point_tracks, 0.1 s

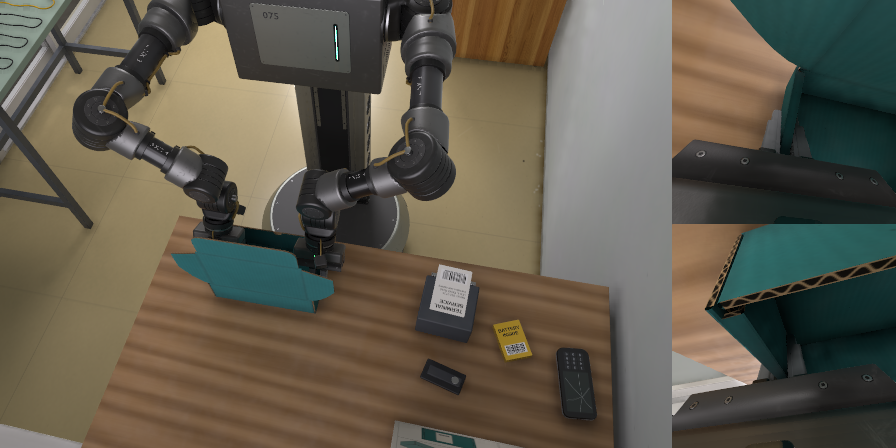R -277 115 1366, -6 86 51, 98 15 -15, 9. L -43 152 1330, -5 87 50, -98 -15 14, 10. Base. Camera 1239, -5 -52 -85
0: (217.9, 228.0, 1.306)
1: (214.5, 269.6, 1.369)
2: (226.0, 271.6, 1.364)
10: (318.9, 244.6, 1.270)
11: (310.6, 286.8, 1.332)
12: (323.0, 288.9, 1.328)
base: (0.000, 0.000, 0.000)

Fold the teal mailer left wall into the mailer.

0: (218.5, 229.0, 1.311)
1: (215.1, 271.1, 1.371)
2: (225.7, 273.0, 1.367)
10: (319.0, 247.7, 1.282)
11: (310.1, 289.7, 1.343)
12: (323.2, 292.0, 1.338)
